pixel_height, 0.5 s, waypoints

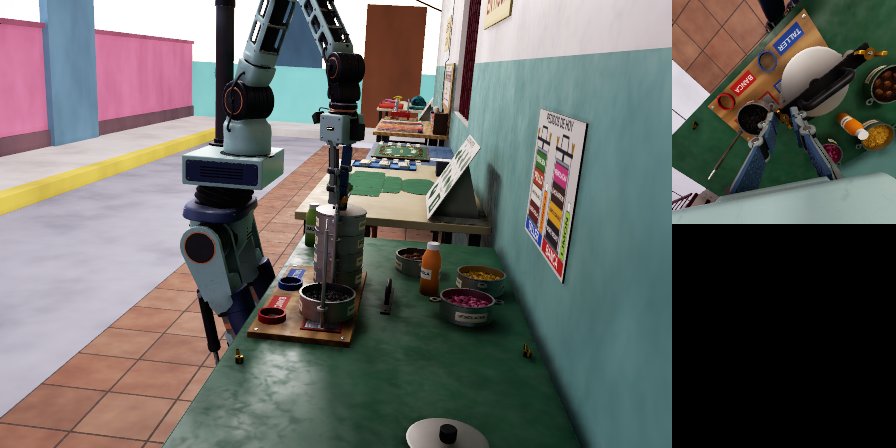R 21 289 1403, 0 100 0, 54 0 84, 24. Base. Camera 548, 1 25 97, 100 -5 0

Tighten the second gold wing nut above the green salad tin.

R338185277500444501500 B500500500
